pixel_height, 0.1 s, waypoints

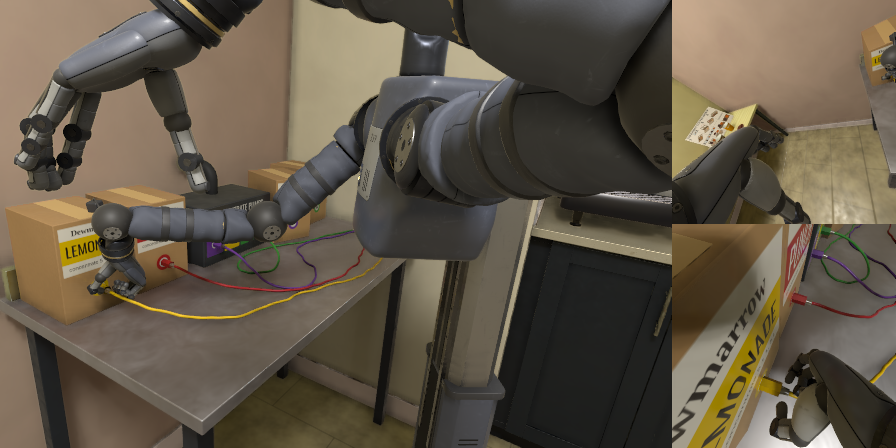R -481 470 825, -54 83 -12, 48 42 77, 15, tips 16 25 106, 17 68 108, 6 43 74, -10 41 64, -22 39 58. L -176 83 355, 0 100 0, 100 0 8, 96, tips 15 12 123, 21 -106 124, 4 -106 125, -13 -107 122, -28 -104 102. Base. Camera 523, 2 30 95, 100 -8 0

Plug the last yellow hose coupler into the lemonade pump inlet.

R106293060500499500501t499500500i500500500m499500499r500499501l501500501 L124186432t500500500 B500500500
